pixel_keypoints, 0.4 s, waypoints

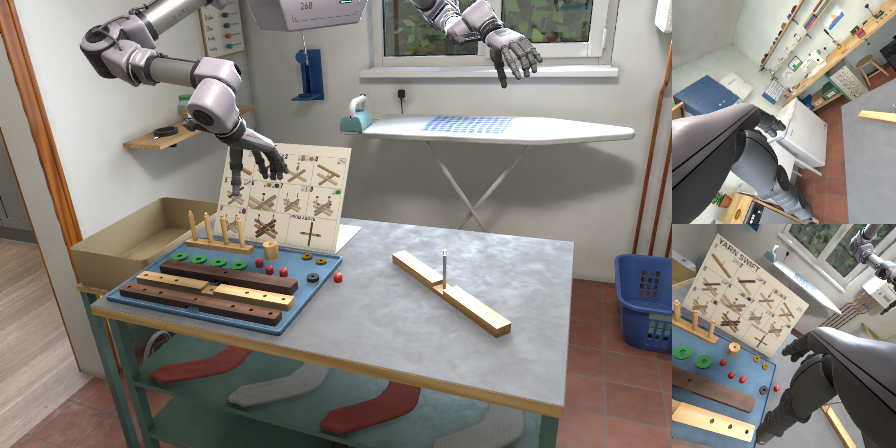R -184 -93 1203, 7 91 40, 53 -38 76, 96, tips 15 -11 124, 26 104 125, 5 104 125, -16 104 122, -39 101 104. L 447 -367 1367, 33 94 6, -7 -4 100, 96, tips 15 12 123, 26 -105 124, 5 -106 125, -16 -106 122, -40 -102 103. Base. Camera 691, -7 -91 -41

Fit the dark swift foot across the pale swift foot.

R399410546395495553417473536t500517501i498484501m500483500r502484500l502490505 L659214500 B500500500
